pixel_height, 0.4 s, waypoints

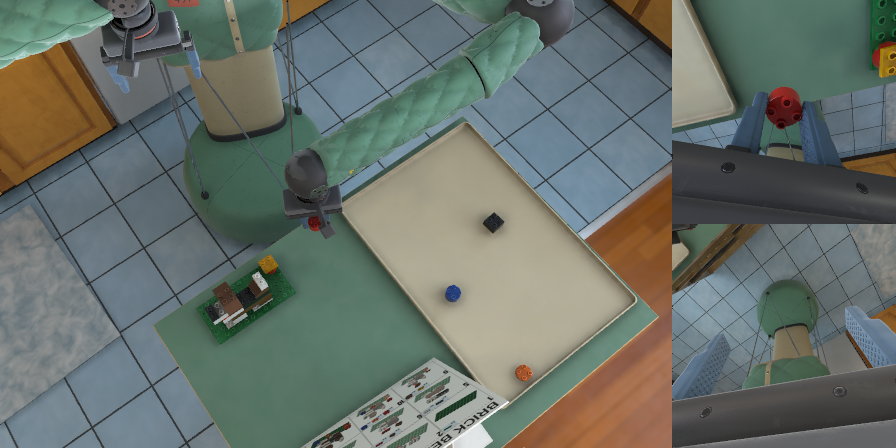R -316 886 660, 0 100 0, -97 0 -22, 110. L -78 1244 555, 0 100 0, -99 0 -14, 31. Camera 1335, -3 91 40, 100 3 0

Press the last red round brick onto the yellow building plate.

R159076449 L274244095499530500469
